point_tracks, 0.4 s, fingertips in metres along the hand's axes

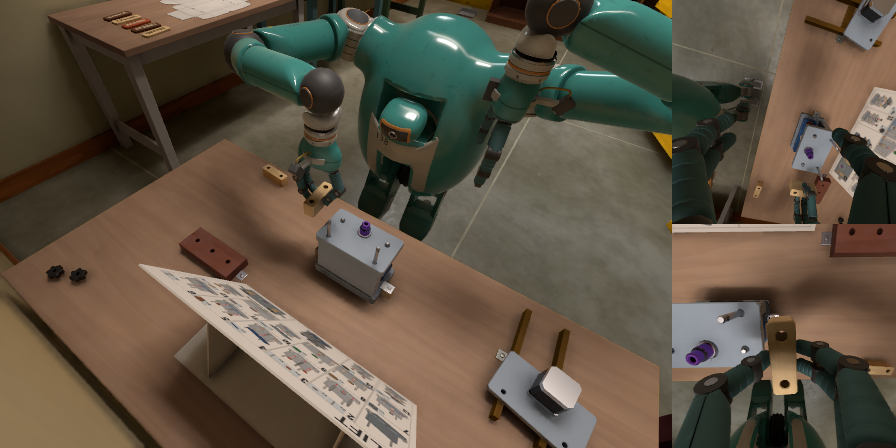R -37 -62 710, -6 65 76, -84 -44 31, 21, tips 0 -20 145, 12 18 147, -12 18 146. L 265 -120 587, -6 66 75, -37 69 -63, 107, tips 0 63 145, 12 -62 146, -12 -62 146. Base. Camera 682, 6 -65 -75
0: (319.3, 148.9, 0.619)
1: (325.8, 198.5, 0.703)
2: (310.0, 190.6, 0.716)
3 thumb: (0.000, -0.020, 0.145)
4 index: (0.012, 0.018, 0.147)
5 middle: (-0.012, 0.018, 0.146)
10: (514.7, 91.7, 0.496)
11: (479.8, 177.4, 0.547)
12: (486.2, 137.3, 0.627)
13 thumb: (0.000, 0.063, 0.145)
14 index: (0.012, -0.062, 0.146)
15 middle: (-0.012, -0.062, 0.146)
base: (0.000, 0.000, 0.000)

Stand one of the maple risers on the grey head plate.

0: (341.0, 147.3, 0.565)
1: (342.3, 199.9, 0.651)
2: (331.4, 194.1, 0.660)
3 thumb: (0.000, -0.007, 0.139)
4 index: (0.012, 0.005, 0.143)
5 middle: (-0.012, 0.008, 0.142)
10: (514.5, 91.8, 0.496)
11: (479.6, 177.5, 0.547)
12: (486.0, 137.3, 0.627)
13 thumb: (0.000, 0.063, 0.146)
